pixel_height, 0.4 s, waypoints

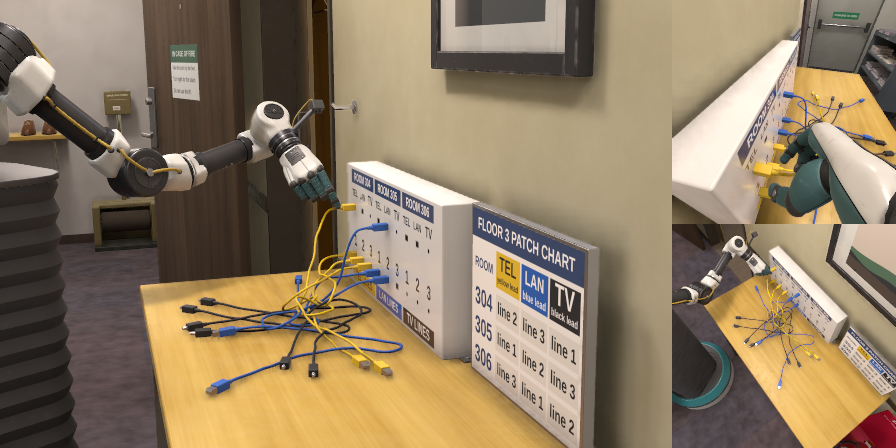R -11 317 1870, 53 84 9, 15 0 -99, 16, tips 15 25 124, 15 69 125, 6 43 72, -10 40 64, -22 39 57. Base. Camera 496, 0 19 98, 100 2 0

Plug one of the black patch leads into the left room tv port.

R295190205500500500499t500500500i500499500m500500502r500500503l500500502 B500500500
